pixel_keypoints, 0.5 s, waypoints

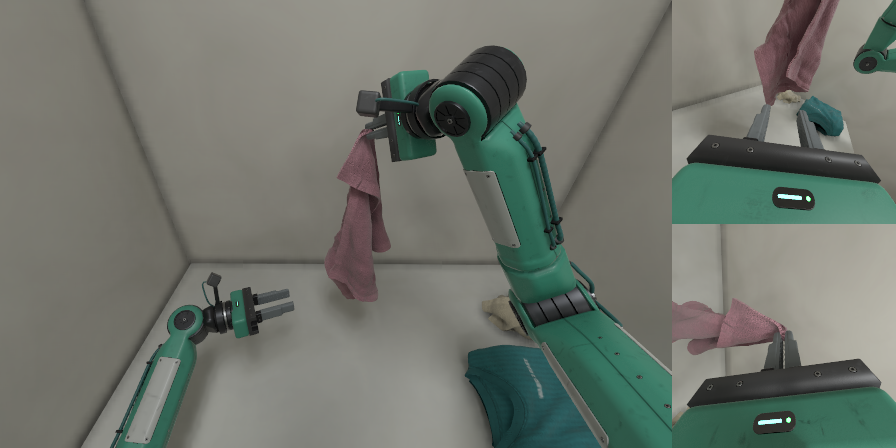R 65 -159 491, -39 -13 91, -18 -96 -21, 4. L -116 179 677, 93 -18 31, 36 38 -85, 40. Base. Head 0 35. Camera 1628, 0 -81 -58

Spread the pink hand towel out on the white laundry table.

R582336500538367499536350501 L418631580465615525463593529 B500500500 E500500
